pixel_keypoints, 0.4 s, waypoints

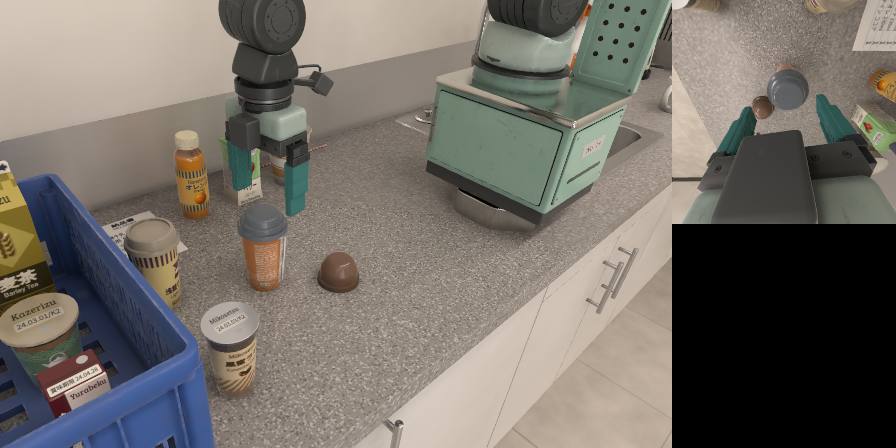R -91 -44 658, -5 83 55, -79 -37 49, 88. Camera 492, 5 -83 -56

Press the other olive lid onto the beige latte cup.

R478344534499493520455442542
